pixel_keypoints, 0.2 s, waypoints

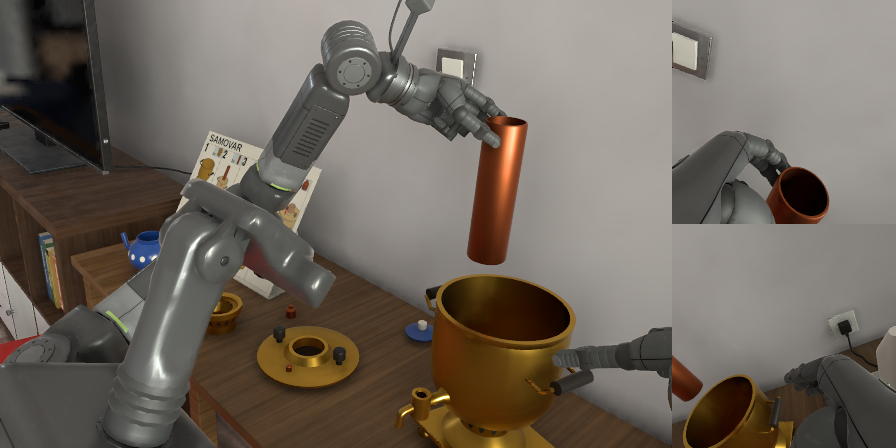R 256 115 539, -38 12 92, 92 -5 39, 96, tips 15 -12 123, 21 106 124, 4 106 125, -13 107 122, -28 104 102. L 212 -122 791, 75 66 -7, -39 35 -85, 47, tips 15 -16 124, 24 -79 125, 6 -77 125, -10 -43 56, -22 -42 50. Camera 652, 4 -92 -39

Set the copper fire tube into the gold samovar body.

R887703500729699500822674500 L602299459667398456677384440t505461488i498521496m500519494r500500500l500500500
